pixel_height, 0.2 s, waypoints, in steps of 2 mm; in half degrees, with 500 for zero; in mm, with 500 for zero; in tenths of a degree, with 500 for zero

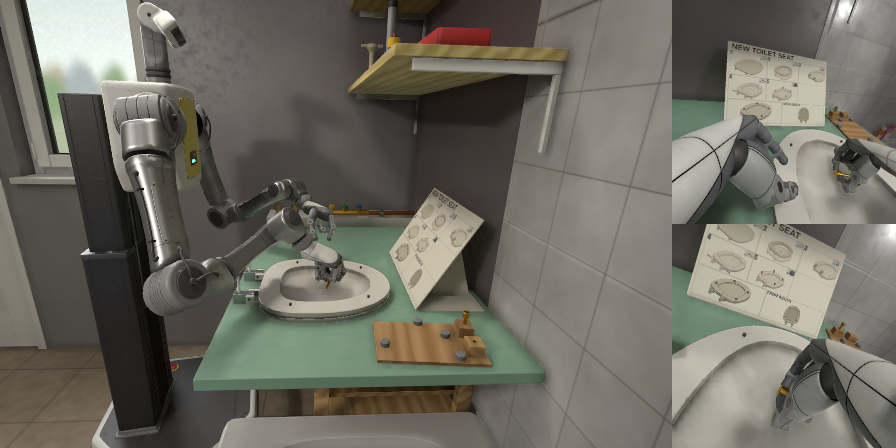R -8 473 935, 9 97 21, 97 -4 -23, 1, tips 18 39 122, 19 64 123, 7 48 68, -11 47 60. L -39 387 1096, 4 71 -71, -100 0 -6, 16, tips 15 -28 135, 16 -73 136, 7 -47 80, -11 -43 72. Base. Camera 1281, 1 30 95, 100 -2 0

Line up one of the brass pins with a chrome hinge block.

R329282401500500500499t500512496i502488495m500500500r500500500 L321236447501501499499t500500500i500500500m500500500r500499499 B500500501
